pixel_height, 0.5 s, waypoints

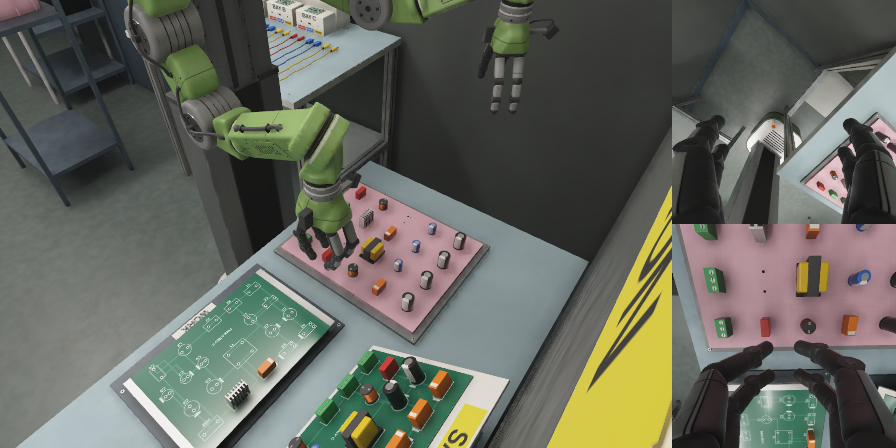R -37 618 538, 0 100 -1, 77 0 -63, 22, tips 18 -19 147, 18 19 147, -18 18 147, -18 -19 146. L 329 490 881, 0 100 0, -5 0 -100, 126, tips 18 74 147, 18 -74 147, -18 -74 147, -18 74 147. Base. Camera 682, -2 71 70, 100 3 0

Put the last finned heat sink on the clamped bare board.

R360208059501500500501t500499500i500500500m500500500r500500500 L495088191 B500500500
